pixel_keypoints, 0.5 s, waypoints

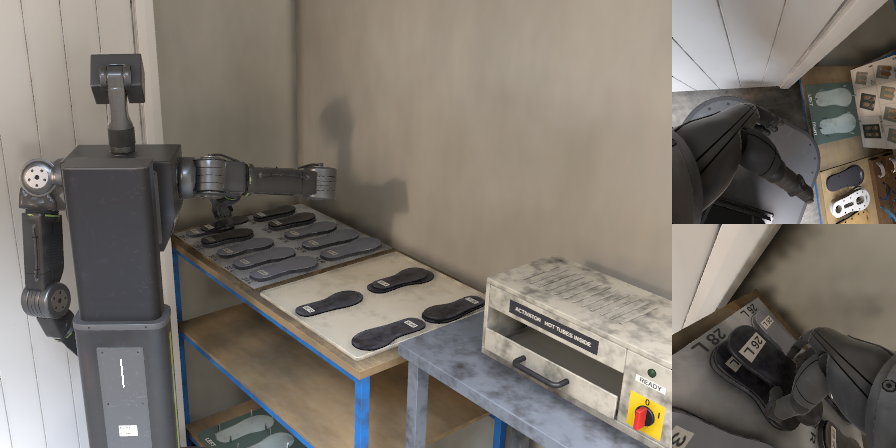R -346 3 2503, 8 90 44, -59 -31 75, 28, tips 13 12 91, 13 67 91, 5 38 52, -9 35 47, -18 35 43. L -545 509 2391, 88 45 17, 41 -51 -75, 81, tips 13 10 103, 18 -89 104, 3 -90 105, -10 -90 102, -24 -88 86. Base. Camera 1804, 0 -93 -36

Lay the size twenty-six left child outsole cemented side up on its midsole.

R369442529377496530372491526t500510497i502488497m500499501r501499501l500500500 L278730500320747500311765500t500500500r500500500l500500500 B500500500
